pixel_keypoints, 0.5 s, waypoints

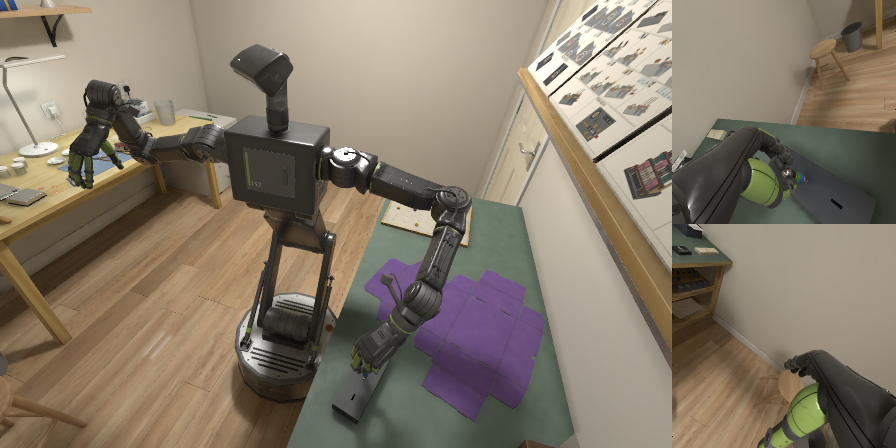R -664 -141 940, -6 80 60, -25 57 -78, 96, tips 15 -12 123, 21 106 124, 4 106 125, -13 107 122, -28 104 102. L 76 336 796, -5 79 60, 88 -24 40, 17, tips 15 -31 124, 24 -62 125, 6 -63 125, -10 -41 58, -22 -40 52. Base. Camera 835, 6 -80 -60

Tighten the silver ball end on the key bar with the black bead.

R253366500 L536660501534694510527716488t500501500i500499500m500499500r500502507l501502507 B500500500
